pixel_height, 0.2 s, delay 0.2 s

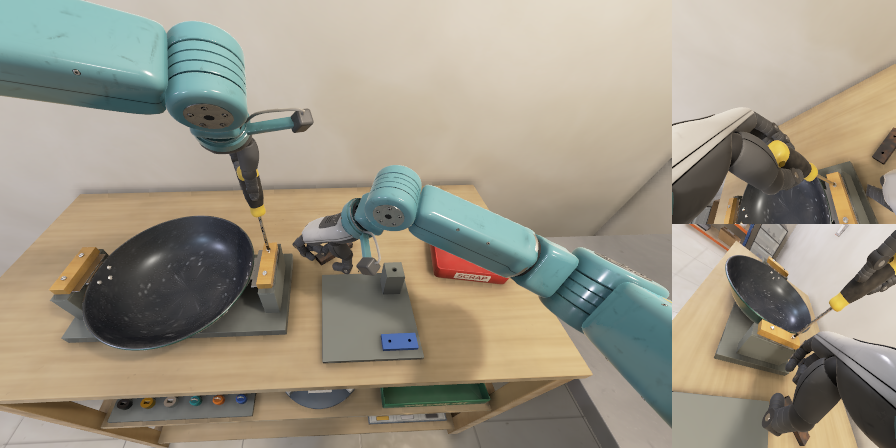R -23 435 314, 0 100 0, -90 0 44, 23, tips 16 21 106, 17 73 108, 6 44 74. L -143 282 366, 0 100 0, 39 0 -92, 22, tips 16 -26 124, 23 -64 126, 6 -63 125. Base. Head -3 46. Camera 577, 0 72 70, 100 0 0

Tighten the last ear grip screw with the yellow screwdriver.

R323263142t500500500i500500500m500500500 L251186293500600499485t502478493i498513496m500508497
